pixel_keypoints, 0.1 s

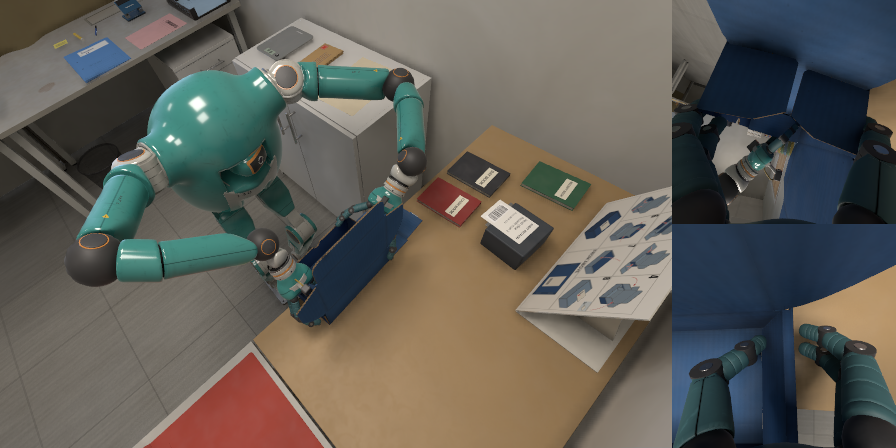R -37 214 876, 52 73 45, -67 67 -31, 35, tips 0 -28 144, 12 24 145, -12 24 145. L 71 36 952, -50 81 31, 79 57 -22, 126, tips 0 88 137, 12 -84 140, -12 -73 145. Base. Camera 1678, -14 -54 -83

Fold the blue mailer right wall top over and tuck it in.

R456585506490622505477643507t500504500i500497500m500497500 L551466505548545506505498505t500481509i500534511m500504501 B500500500
